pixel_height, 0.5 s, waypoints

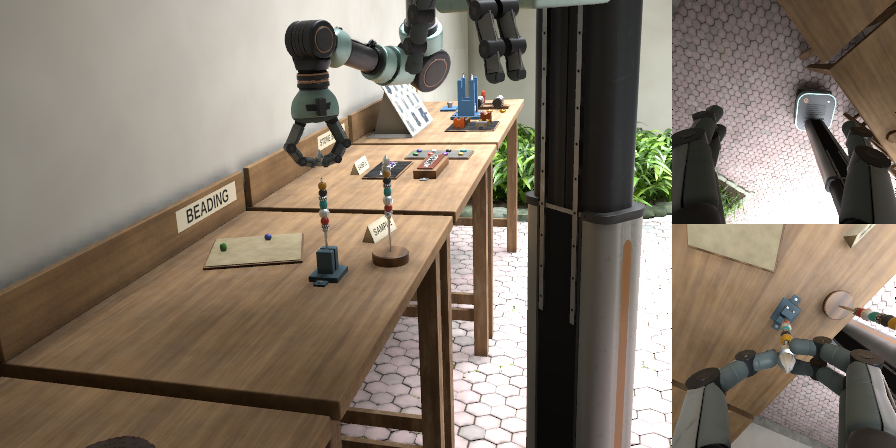R -51 280 1347, -1 100 0, 94 1 34, 9, tips 0 -14 129, 12 13 131, -12 11 130. L 110 53 703, 0 100 0, -44 0 90, 126, tips 0 75 145, 12 -74 147, -12 -74 147. Base. Camera 501, -2 28 96, 100 7 0

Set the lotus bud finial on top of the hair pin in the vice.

R319167219500500500491t500503499i500497498m500499499 L453061448
